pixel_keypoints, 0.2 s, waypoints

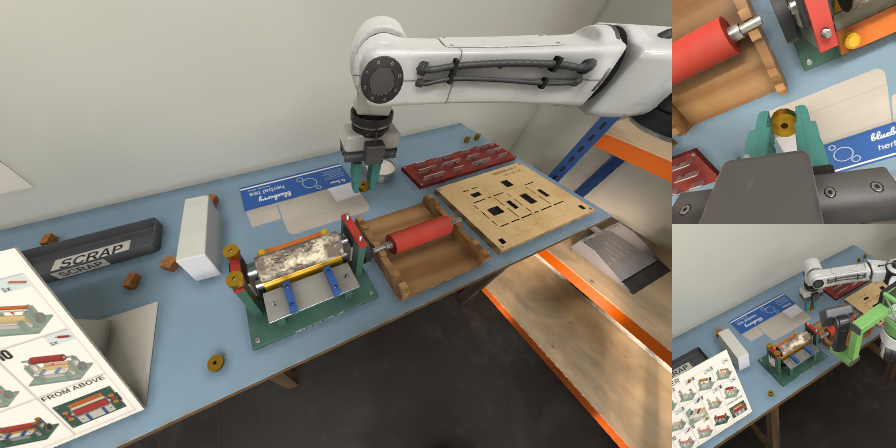R 58 -86 477, 0 65 76, -99 13 -11, 24. Base. Head -25 50. Camera 479, 0 -64 -76

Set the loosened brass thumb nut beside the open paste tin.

R537360574534438552525435570 B500500500
